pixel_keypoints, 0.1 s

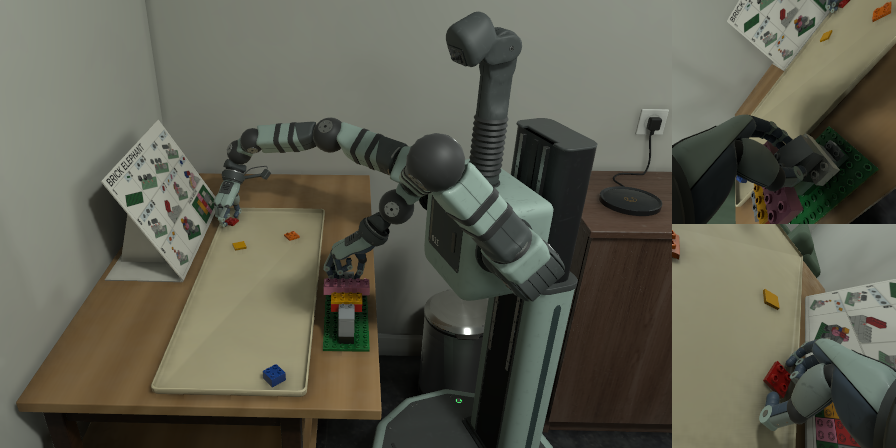R -298 -4 1688, 1 88 48, -39 44 -81, 27, tips 13 12 91, 13 67 92, 5 37 63, -8 34 55. L 22 112 1282, -1 87 49, 100 1 -1, 30, tips 13 -17 104, 20 -60 105, 6 -60 105, -8 -36 47. Base. Camera 1586, 0 -88 -48

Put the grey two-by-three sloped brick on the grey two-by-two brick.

R391441501398493499391503503t501505500i501495500m500500501r500500500 L510499498523572498497571498t500503500i500496500m500496500r500500500 B500500500
